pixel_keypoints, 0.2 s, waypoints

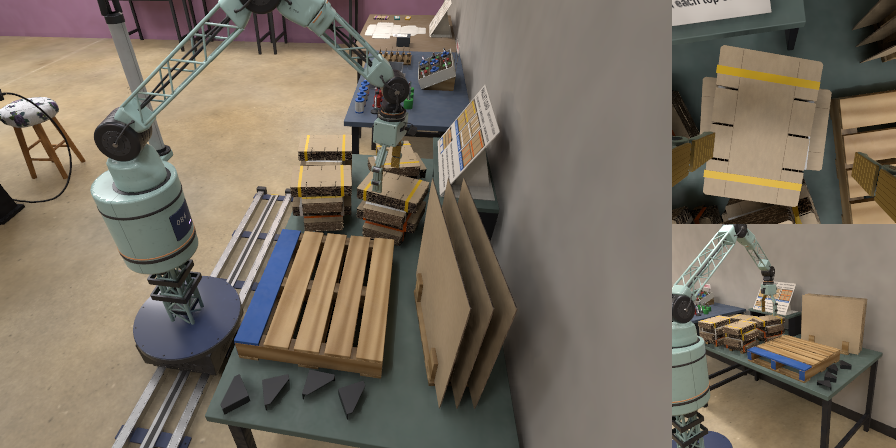R 184 -164 1474, 0 79 62, -44 56 -70, 176. Base. Camera 1055, -3 -78 -63

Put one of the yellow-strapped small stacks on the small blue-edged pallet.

R557387514564410515544452514 B500500500
